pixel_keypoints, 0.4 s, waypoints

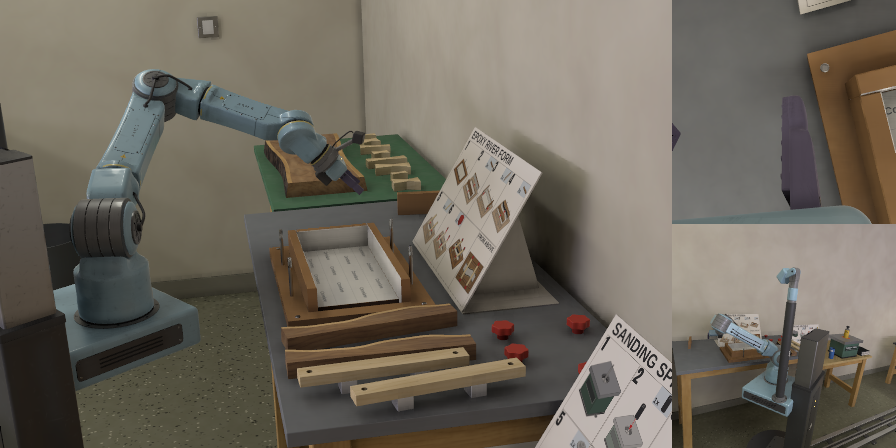R 50 -82 2054, 72 64 25, 8 28 -96, 72. Base. Camera 693, -5 -95 -31

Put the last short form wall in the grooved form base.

R515390568556419559558433561 B500500500
